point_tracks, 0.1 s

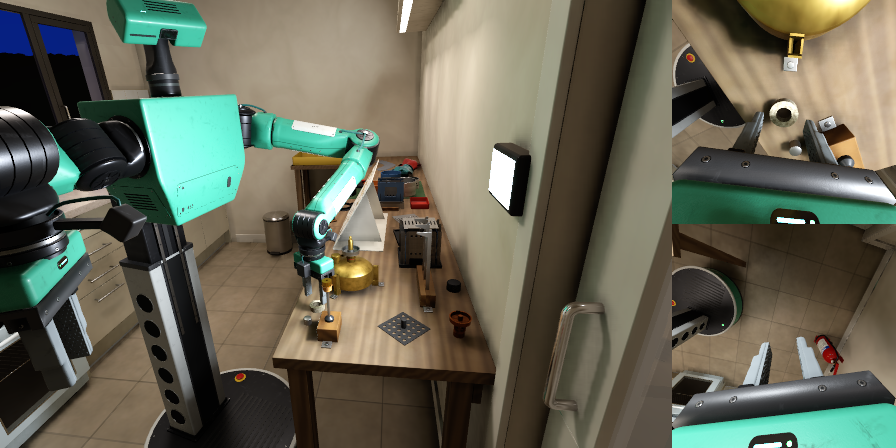R -271 138 350, 5 93 35, 28 33 -90, 34. L -55 196 950, 5 93 36, 71 22 -67, 54. Base. Camera 566, -5 -93 -36
0: (25.5, 252.5, 0.307)
1: (78.9, 342.3, 0.374)
2: (56.5, 378.9, 0.326)
10: (311.7, 255.0, 0.907)
11: (324.1, 299.0, 0.925)
12: (306.2, 289.4, 0.975)
base: (0.000, 0.000, 0.000)

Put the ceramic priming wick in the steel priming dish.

0: (25.7, 252.3, 0.308)
1: (78.9, 342.1, 0.374)
2: (56.5, 378.7, 0.326)
10: (312.8, 261.8, 0.915)
11: (325.0, 305.3, 0.934)
12: (307.2, 295.4, 0.983)
